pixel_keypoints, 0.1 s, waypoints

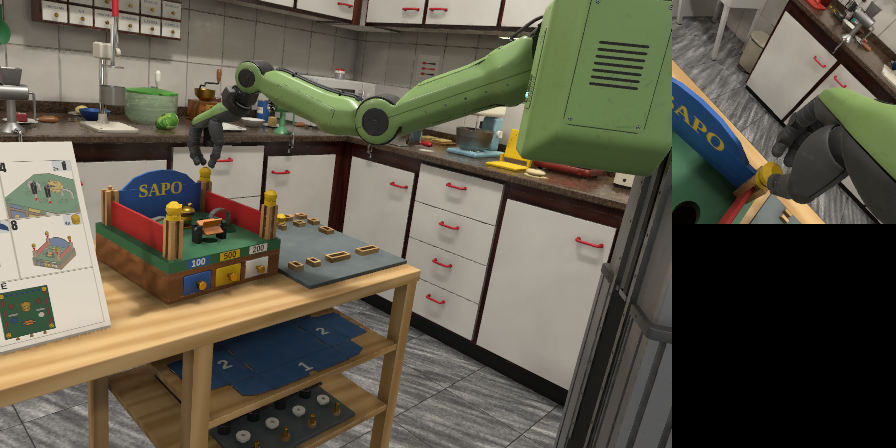R -291 -142 1179, -14 95 27, -87 -24 42, 16, tips 15 31 124, 24 63 125, 6 61 125, -10 40 66. Base. Camera 1225, 12 -95 -28

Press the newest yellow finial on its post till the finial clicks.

R375323500375405502367402498t500505500i500494500m500493500r500500500 B500500499
